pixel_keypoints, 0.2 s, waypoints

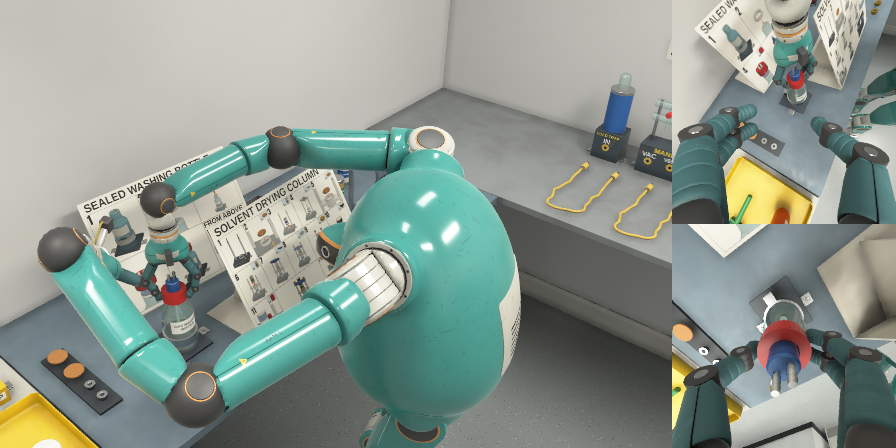R -352 147 1554, 1 83 55, 95 -18 26, 46, tips 0 -32 145, 12 30 146, -12 30 146. L -402 94 1309, 5 23 97, 95 29 -12, 59, tips 0 39 145, 12 -37 146, -12 -37 146. Base. Camera 1145, 0 -83 -56

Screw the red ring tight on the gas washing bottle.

R330532501327598509349600493t500521494i500483496m500484496 L257558500302585500260564501t500500500i500500500m500500500 B500500500
